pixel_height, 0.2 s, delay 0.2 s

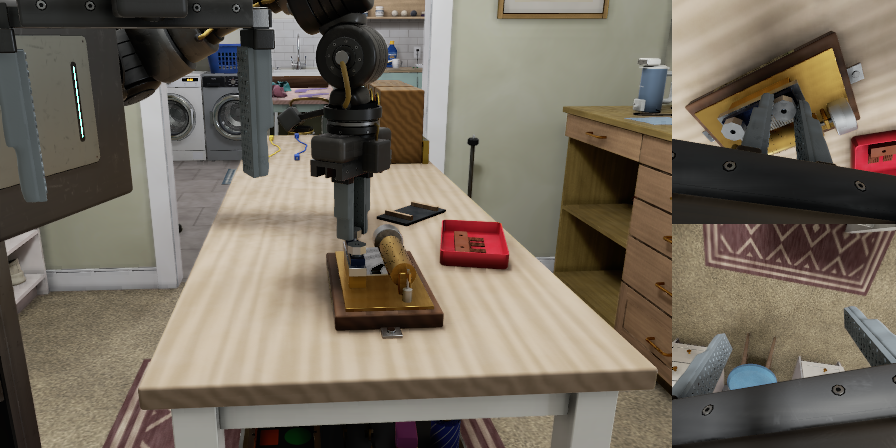R -103 67 328, 0 100 0, 89 0 46, 110. L 20 228 718, 0 100 0, 58 0 82, 22. Camera 307, 0 30 95, 100 0 0

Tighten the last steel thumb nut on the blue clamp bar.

R152163240 L351226079500590500492
